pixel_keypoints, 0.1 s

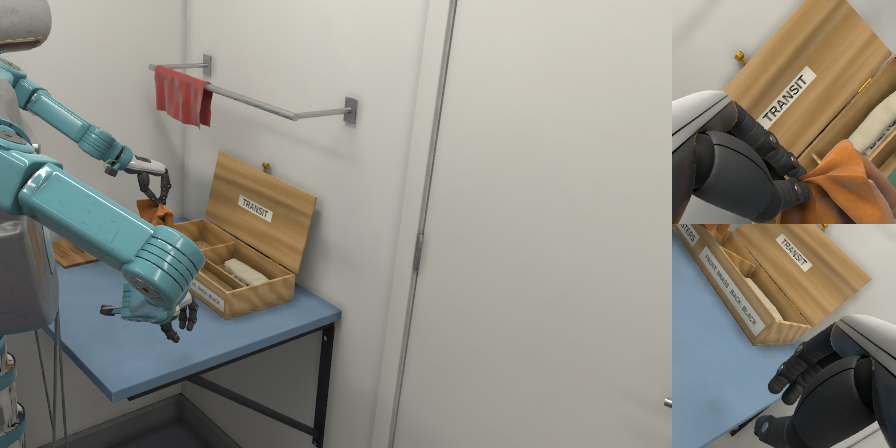R -326 223 1496, 2 77 64, 34 -61 72, 21, tips 15 28 124, 21 65 125, 4 65 125. L -455 -62 1857, 15 86 48, -86 36 -37, 0, tips 16 -36 124, 21 -50 126, 4 -46 124. Base. Camera 1675, 9 -93 -36

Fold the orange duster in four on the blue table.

R335597500338670498350646501t500500500i500500500m500500500 L316394519326456520333452520t504462480i496527485m501511493 B500500500
